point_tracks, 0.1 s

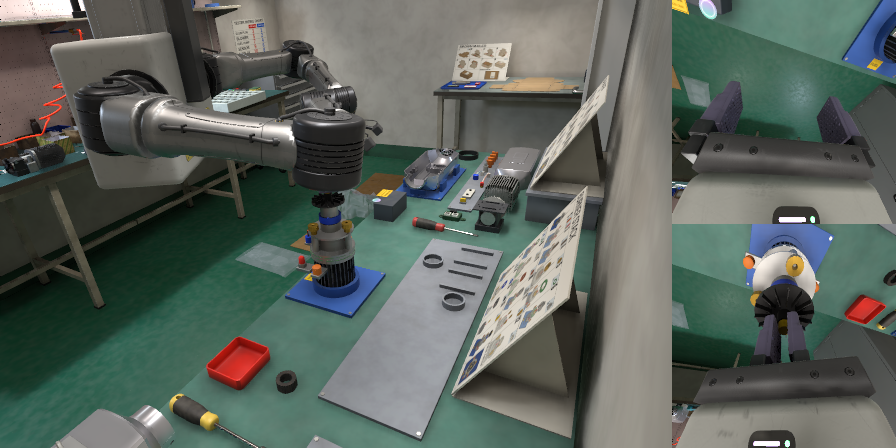R -20 -88 982, 9 89 45, 0 45 -89, 13. L 25 -179 1247, 8 89 45, -40 44 -80, 94. Base. Camera 637, -8 -89 -45
0: (320.8, 132.7, 0.928)
1: (326.3, 181.8, 0.997)
2: (326.1, 187.2, 0.968)
10: (340.4, 119.8, 1.193)
11: (335.7, 167.9, 1.201)
12: (350.8, 154.9, 1.293)
base: (0.000, 0.000, 0.000)

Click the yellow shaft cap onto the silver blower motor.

0: (321.3, 133.1, 0.928)
1: (326.8, 181.0, 1.004)
2: (326.5, 188.9, 0.961)
10: (340.3, 119.6, 1.193)
11: (335.5, 167.7, 1.201)
12: (350.7, 154.7, 1.293)
